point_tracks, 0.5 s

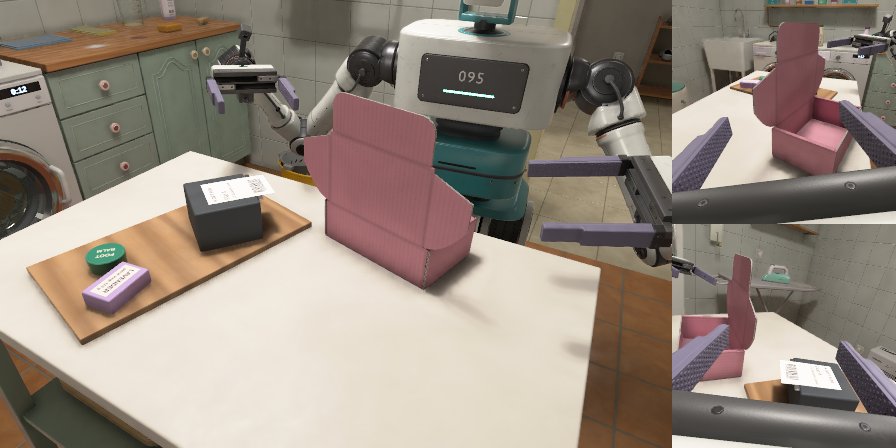R -145 -225 863, 34 56 -75, -94 13 -33, 128. L 281 -35 622, -97 -1 24, 19 -65 73, 128. Base. Camera 469, 2 -85 -53
0: (245.4, 81.7, 0.953)
1: (295.7, 101.4, 0.887)
2: (217.4, 104.6, 0.839)
10: (642.8, 196.8, 0.593)
11: (535.3, 165.9, 0.676)
12: (551.2, 233.6, 0.567)
base: (0.000, 0.000, 0.000)

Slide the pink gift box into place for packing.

0: (236.8, 92.4, 0.909)
1: (272.0, 120.9, 0.834)
2: (210.7, 124.3, 0.811)
10: (635.6, 182.7, 0.598)
11: (528.6, 171.5, 0.659)
12: (548.3, 224.1, 0.588)
